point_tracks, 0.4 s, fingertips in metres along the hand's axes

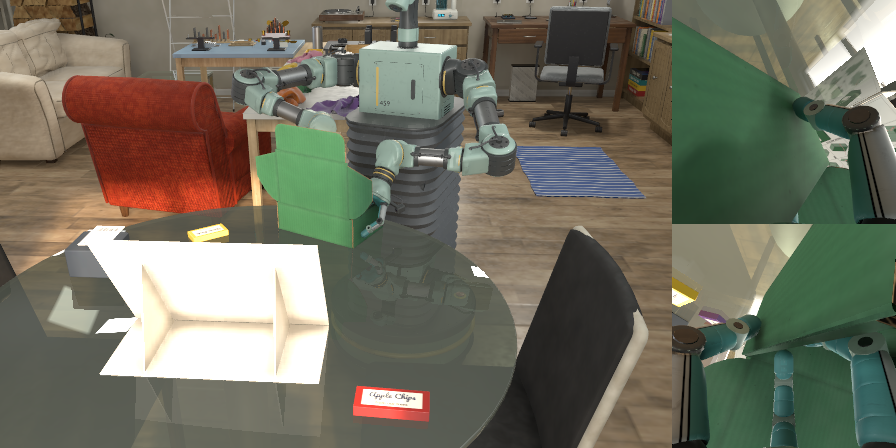R -113 -64 1822, -30 93 -22, 85 16 -50, 29, tips 0 -30 145, 15 13 143, -16 9 142. L 61 19 1722, -41 89 -21, 80 23 -56, 5, tips 0 17 146, 6 -4 146, -6 -3 146. Base. Camera 762, -2 -91 -41
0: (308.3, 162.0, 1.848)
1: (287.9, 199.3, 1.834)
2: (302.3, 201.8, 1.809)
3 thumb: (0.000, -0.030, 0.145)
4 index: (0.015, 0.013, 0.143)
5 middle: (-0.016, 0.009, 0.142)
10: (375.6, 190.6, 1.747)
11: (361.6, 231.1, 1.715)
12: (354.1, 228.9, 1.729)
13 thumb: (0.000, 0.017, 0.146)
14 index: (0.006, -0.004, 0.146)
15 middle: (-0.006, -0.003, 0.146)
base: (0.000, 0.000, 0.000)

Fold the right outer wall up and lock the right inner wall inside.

0: (307.4, 166.3, 1.857)
1: (290.6, 203.7, 1.833)
2: (296.5, 204.9, 1.824)
3 thumb: (0.000, -0.004, 0.135)
4 index: (-0.008, -0.005, 0.129)
5 middle: (0.006, -0.003, 0.130)
10: (376.5, 197.8, 1.760)
11: (360.9, 236.9, 1.723)
12: (354.8, 235.0, 1.734)
13 thumb: (0.000, 0.008, 0.142)
14 index: (-0.007, 0.004, 0.138)
15 middle: (0.007, 0.004, 0.137)
base: (0.000, 0.000, -0.001)
